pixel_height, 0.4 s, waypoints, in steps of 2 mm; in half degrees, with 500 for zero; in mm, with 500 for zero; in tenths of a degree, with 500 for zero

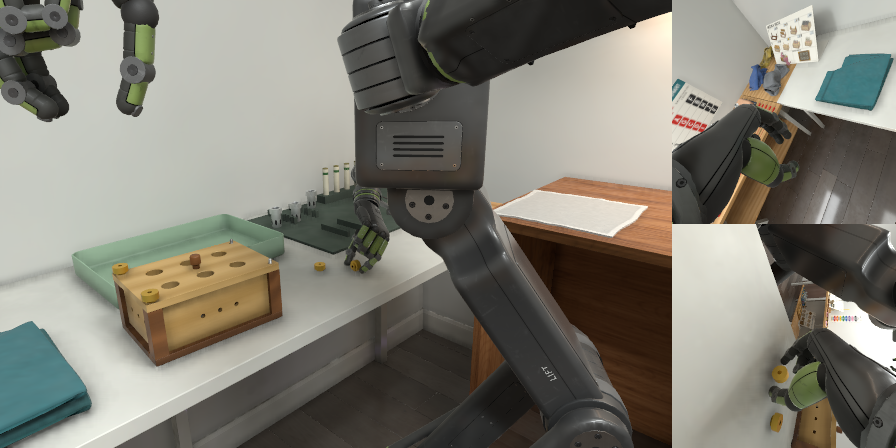R 32 416 988, -53 76 -38, 57 0 -82, 22, tips 15 21 125, 15 72 125, 6 44 74, -10 40 66, -21 39 59. L -163 15 332, -1 100 0, 99 1 12, 34, tips 15 -22 124, 23 -71 125, 7 -71 125, -10 -41 66, -21 -39 60. Base. Camera 1192, -1 31 95, 100 3 0

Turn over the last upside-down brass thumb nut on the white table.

R356263388492500510501t500500500i500500500m500500500r500500500l500500500 L088095588t500500500i500500500r500500500l500500500 B500500500
